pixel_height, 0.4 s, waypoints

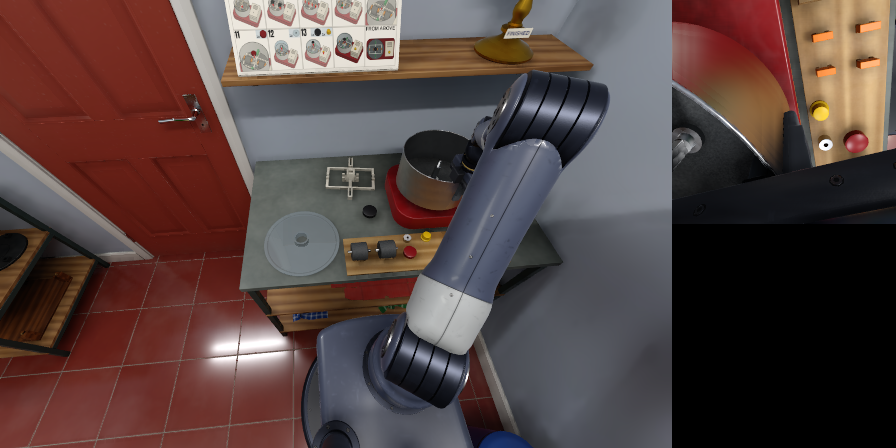R 370 606 527, 0 100 1, 19 1 -98, 4. Base. Camera 773, 0 82 57, 100 0 0

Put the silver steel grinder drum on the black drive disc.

R454194165501500500518
